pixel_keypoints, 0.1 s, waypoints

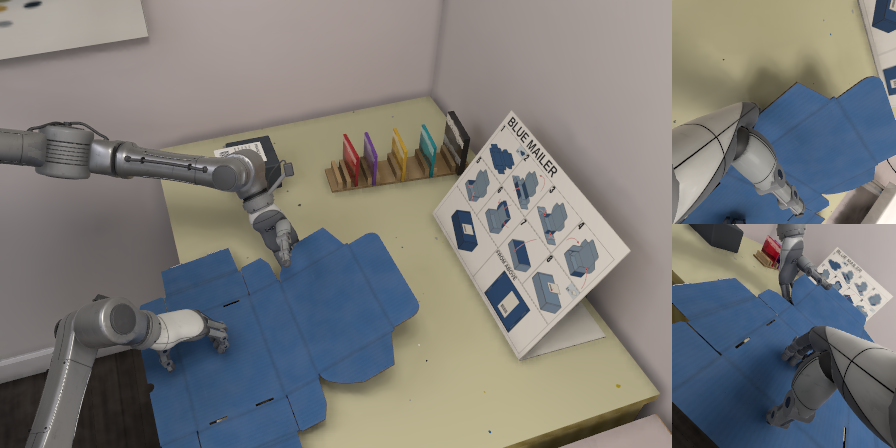R -273 242 1248, 5 68 73, 84 -42 34, 77, tips 11 4 134, 25 98 135, 6 97 134, -11 98 131. L -75 94 1310, 35 80 -49, -24 -43 -87, 104, tips 9 10 133, 25 -113 135, 6 -113 135, -11 -113 131. Base. Camera 1074, 1 -71 -71

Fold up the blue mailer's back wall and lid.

R350636509336711503380679506t500500500i500501500m501502501r500500500 L444496500454551500471584500t500500500i500500500m500501500 B500500500
